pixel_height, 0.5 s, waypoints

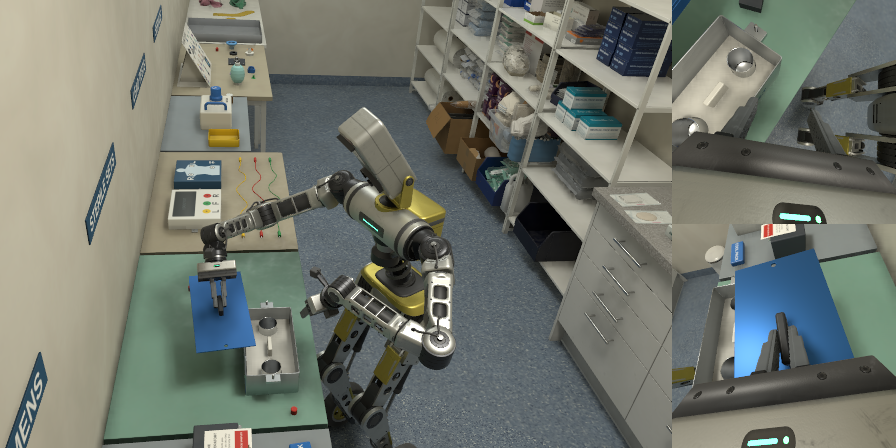R -246 1180 1374, 20 64 -74, -97 0 -25, 14. L 33 1190 1381, -30 81 51, 86 0 51, 70. Base. Camera 1348, 4 54 84, 100 -8 0

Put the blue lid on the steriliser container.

R261314163499509500486 L336339162513438514500 B500500500
